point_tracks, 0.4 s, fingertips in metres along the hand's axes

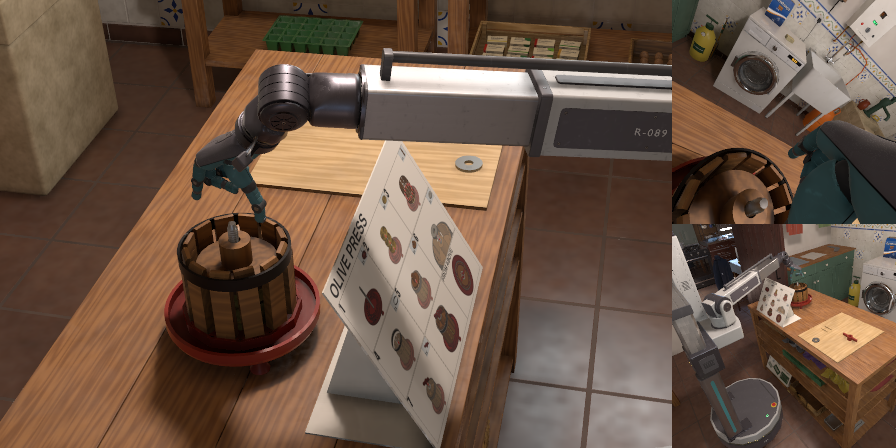R -160 -29 1586, 6 79 61, -86 -27 43, 65, tips 15 -9 122, 16 103 119, 6 38 91, -9 31 78, -18 32 70. Base. Camera 1137, -5 -81 -58
0: (215.3, 134.2, 1.513)
1: (249.8, 210.6, 1.568)
2: (202.5, 195.4, 1.605)
3 thumb: (0.015, -0.009, 0.122)
4 index: (0.016, 0.103, 0.119)
5 middle: (0.006, 0.038, 0.091)
6 ring: (-0.009, 0.031, 0.078)
7 little: (-0.018, 0.032, 0.070)
base: (0.000, 0.000, 0.000)

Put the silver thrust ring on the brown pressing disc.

0: (219.4, 131.9, 1.520)
1: (251.8, 207.5, 1.576)
2: (208.1, 193.6, 1.610)
3 thumb: (0.015, -0.004, 0.122)
4 index: (0.015, 0.099, 0.120)
5 middle: (0.006, 0.036, 0.088)
6 ring: (-0.009, 0.031, 0.077)
7 little: (-0.018, 0.033, 0.070)
